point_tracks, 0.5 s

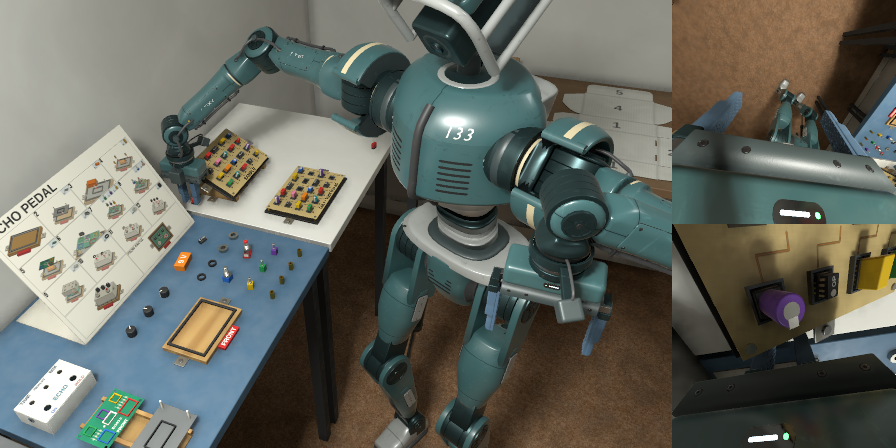R -385 -68 1570, 4 76 64, 94 19 -28, 24. L 262 139 764, 4 77 64, -93 -21 31, 110. Base. Camera 1817, -4 -76 -65
0: (181.1, 159.9, 1.493)
1: (183.2, 196.0, 1.576)
2: (197.6, 198.9, 1.564)
10: (555.8, 263.3, 0.687)
11: (487.1, 317.1, 0.785)
12: (590.9, 343.9, 0.744)
base: (0.000, 0.000, 0.000)

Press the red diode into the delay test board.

0: (181.0, 160.9, 1.495)
1: (183.1, 197.0, 1.578)
2: (197.4, 199.8, 1.566)
10: (555.8, 263.2, 0.687)
11: (487.1, 317.1, 0.785)
12: (590.9, 343.8, 0.744)
